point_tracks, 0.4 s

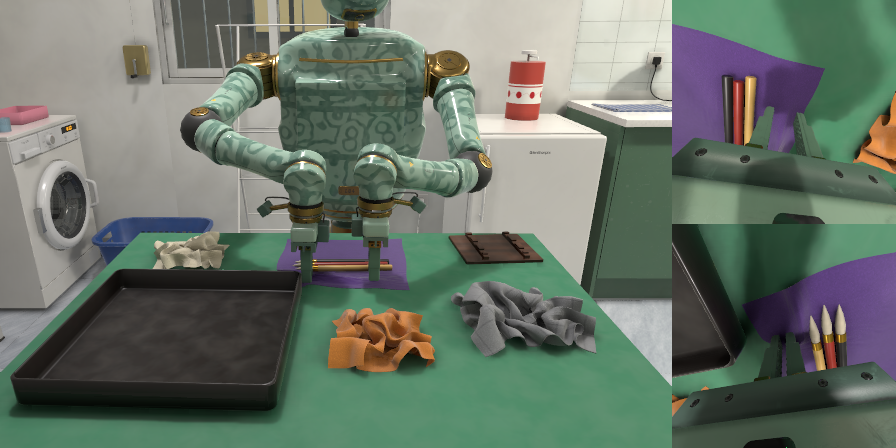R -58 102 1043, 0 93 36, 5 -36 93, 8. L 76 92 1033, 0 93 36, -4 36 -93, 29. Base. Camera 479, -1 -93 -36
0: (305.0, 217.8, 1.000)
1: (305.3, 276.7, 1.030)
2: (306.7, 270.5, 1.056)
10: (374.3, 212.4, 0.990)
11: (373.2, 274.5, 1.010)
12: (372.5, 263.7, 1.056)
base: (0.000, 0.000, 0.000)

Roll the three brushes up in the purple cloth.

0: (304.8, 218.9, 1.002)
1: (305.1, 277.3, 1.034)
2: (306.4, 271.8, 1.056)
10: (370.7, 210.6, 0.987)
11: (369.9, 275.7, 0.996)
12: (369.1, 259.6, 1.064)
